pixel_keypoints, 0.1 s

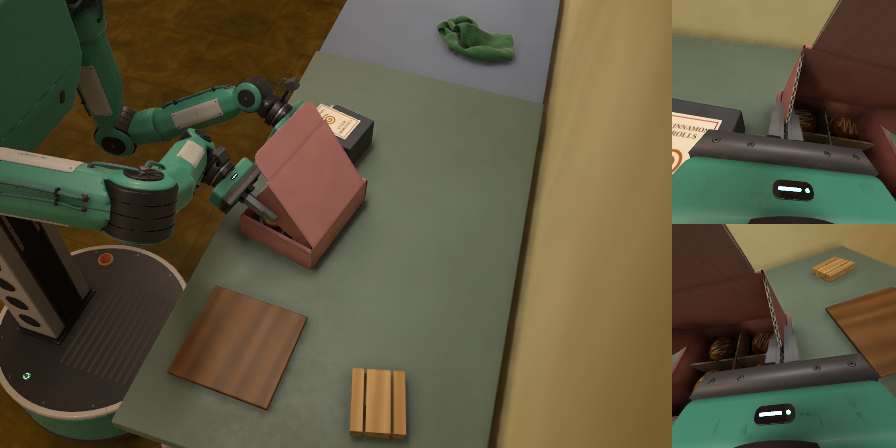R -130 -20 1267, 78 62 3, -51 67 -53, 2. L -19 -163 1381, 79 61 3, -49 67 -55, 2. Base. Camera 1113, 4 -61 -79

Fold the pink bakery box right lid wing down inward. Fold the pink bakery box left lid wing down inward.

R390431501440480503432493500 L448342499487397499494385501 B500500500
